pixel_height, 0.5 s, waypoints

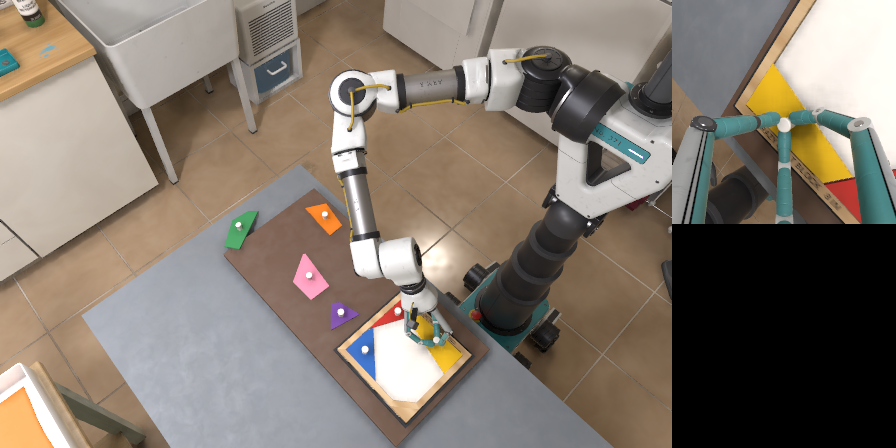R 240 1186 401, 37 88 -31, -66 48 58, 11, tips 0 -11 198, 11 7 199, -10 7 199. Base. Camera 1233, 0 85 53, 100 0 0

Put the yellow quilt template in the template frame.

R437339046500500500507t500497500i502502500m497501500 B500500500
